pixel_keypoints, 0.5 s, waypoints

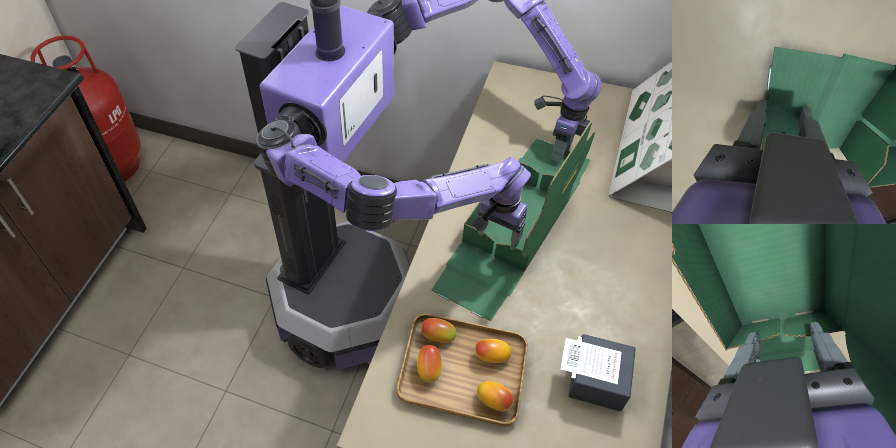R 386 27 1662, 9 60 79, 82 41 -40, 73. L 609 -196 1898, -2 72 70, -57 56 -60, 47. Base. Camera 2251, -7 -60 -79

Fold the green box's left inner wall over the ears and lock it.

R665474505641508506678533504 L734325476718389478727374476 B500500500
